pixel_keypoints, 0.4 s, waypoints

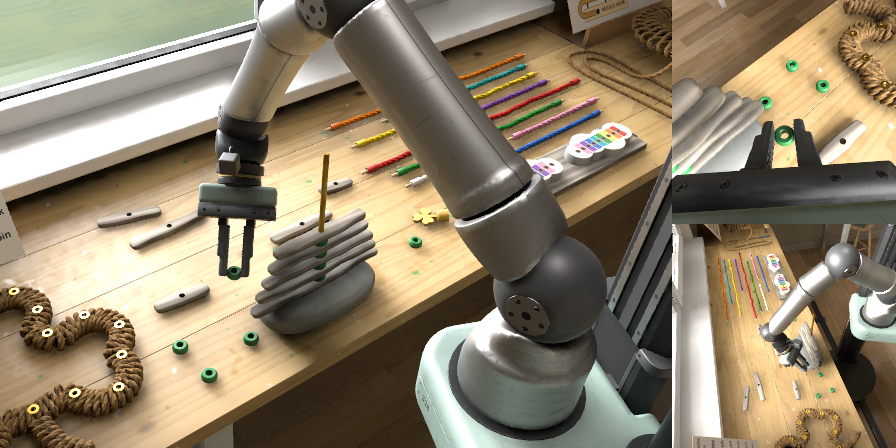R -149 65 1109, -6 100 -4, -100 -6 -4, 21. Base. Camera 1617, 7 -76 -65

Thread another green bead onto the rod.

R446353473430476472417471477 B500500500
